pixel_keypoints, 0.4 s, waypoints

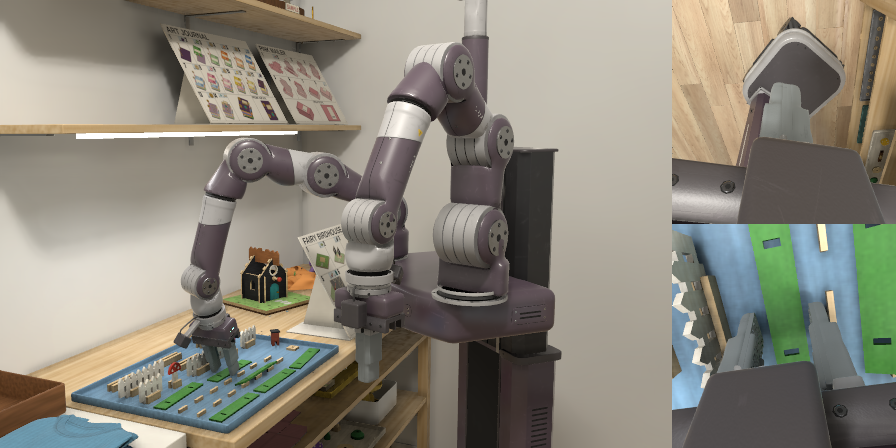R -249 318 1519, 15 89 44, 91 5 -42, 38. L 48 219 1003, 0 99 14, -76 -9 64, 0. Base. Camera 550, -1 -99 -14

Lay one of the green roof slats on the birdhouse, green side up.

R377647501386712496393713506 L532601500526716500537721500
